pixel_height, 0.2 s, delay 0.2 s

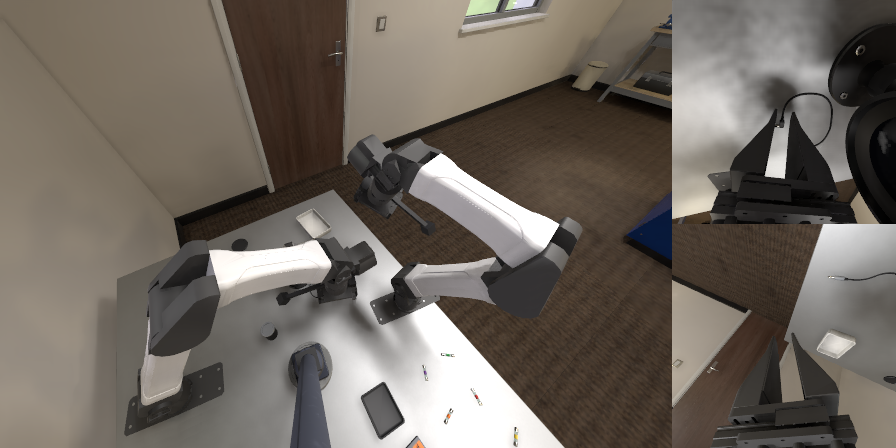R 141 452 417, 1 85 53, -53 46 -71, 20. L -42 626 248, 2 99 16, -18 -15 97, 18. Camera 640, 0 77 63, 100 0 0

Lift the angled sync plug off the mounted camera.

L320295013499500500490
